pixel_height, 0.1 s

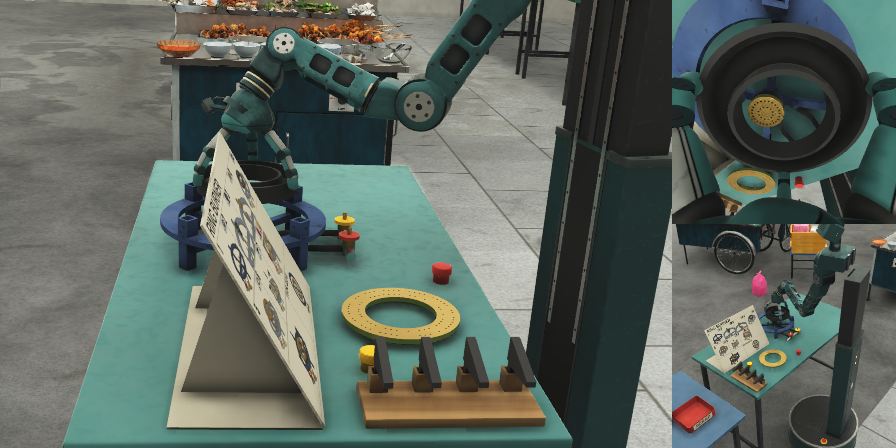R -136 486 1573, 1 100 -2, 87 0 49, 148, tips 0 -96 145, 83 48 144, -84 49 144. Base. Camera 614, 2 34 94, 100 -5 0

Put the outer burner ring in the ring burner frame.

R245190110501490500500t500534508i451472509m550471509 B500500500
